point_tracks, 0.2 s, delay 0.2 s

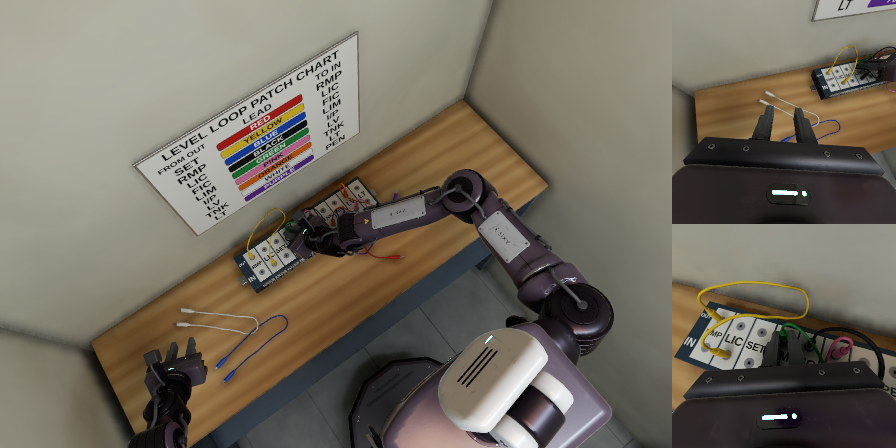R -128 23 1353, -58 -11 80, 54 -79 29, 10. L -338 270 1078, -15 -37 92, 96 -26 5, 29. Base. Camera 1319, -5 -37 -93
0: (312.5, 236.7, 1.256)
1: (285.8, 235.4, 1.348)
2: (291.8, 227.0, 1.357)
10: (173.8, 381.7, 0.968)
11: (192.8, 342.3, 1.079)
12: (171.3, 348.3, 1.076)
base: (0.000, 0.000, 0.000)

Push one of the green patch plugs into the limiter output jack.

0: (312.2, 237.8, 1.269)
1: (288.2, 236.4, 1.366)
2: (292.3, 230.6, 1.372)
10: (173.2, 380.4, 0.970)
11: (192.3, 341.3, 1.081)
12: (170.8, 347.4, 1.079)
